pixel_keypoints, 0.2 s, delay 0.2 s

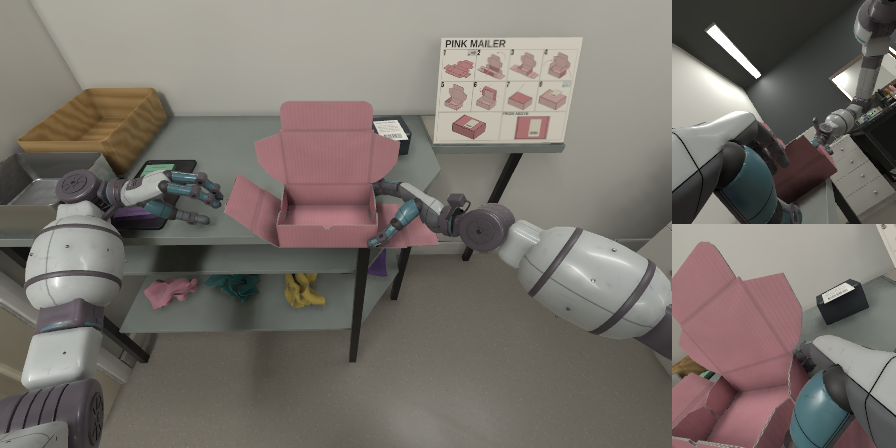R 74 -18 710, -89 34 31, -4 -73 68, 119, tips 21 -21 147, 31 141 144, 6 139 151. L -289 -33 684, 81 36 47, -59 56 59, 52, tips 21 -21 153, 30 -94 155, 5 -94 155. Base. Head 0 46. Camera 527, 0 -70 -72

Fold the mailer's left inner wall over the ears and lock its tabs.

R580460502534522500527458501t498512503i500497502m499482503 L315448508367495509379464504t500501500i500499499 B500500500 E500499
